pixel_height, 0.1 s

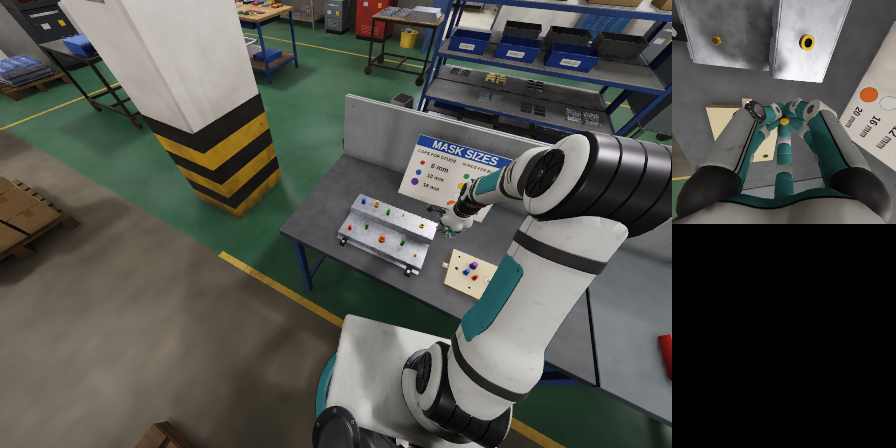R 425 709 494, 9 98 19, 95 -14 28, 8, tips 0 -11 148, 12 -4 147, 7 10 147, -7 10 148, -11 -3 147. Base. Camera 866, 0 81 59, 100 0 0

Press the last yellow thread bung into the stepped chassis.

R435221152488507507492t500508496i493502496m493492494r506492495l509503495 B500500500
